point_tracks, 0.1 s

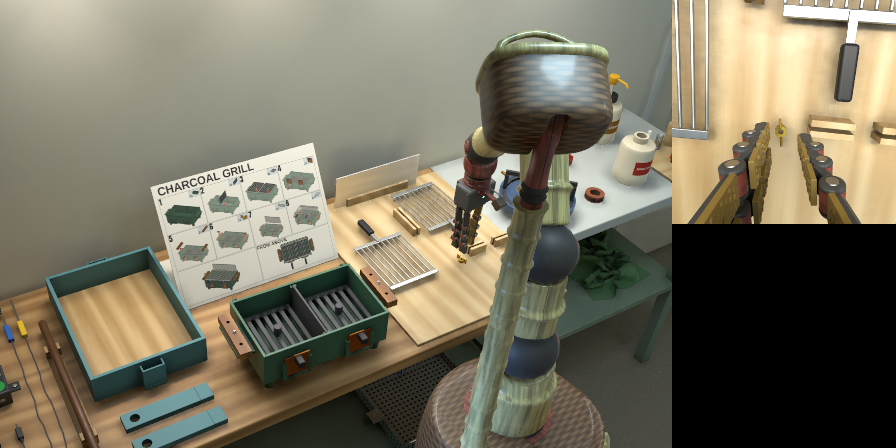R 324 40 2064, -5 78 62, 78 -36 52, 26. Base. Camera 2216, 5 -78 -62
0: (471.8, 200.8, 1.989)
1: (458.0, 242.5, 2.052)
2: (470.9, 235.6, 2.076)
base: (0.000, 0.000, 0.000)

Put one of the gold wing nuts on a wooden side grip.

0: (471.5, 200.9, 1.988)
1: (457.7, 242.6, 2.051)
2: (470.6, 235.7, 2.075)
